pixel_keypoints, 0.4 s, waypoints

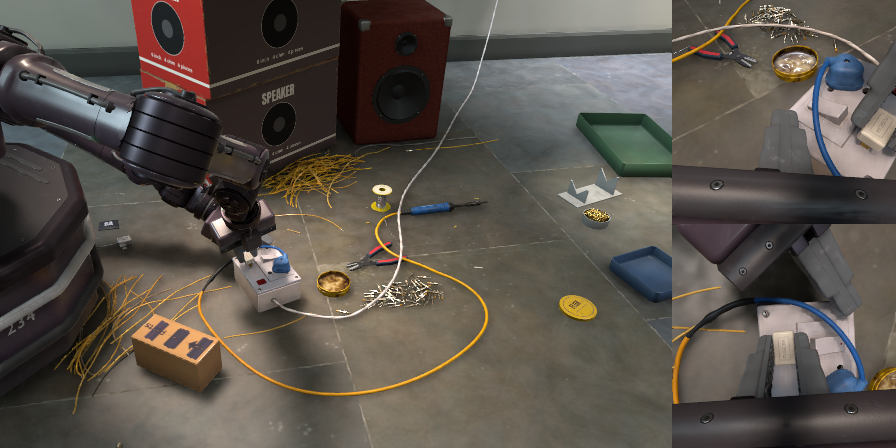R -175 57 1192, -6 55 83, 86 -40 32, 17. L -144 35 1254, 85 53 5, -37 65 -66, 0. Camera 798, 3 -83 -56

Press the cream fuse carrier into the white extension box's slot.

R406496498406549500415543496 L380480502426534501432521505
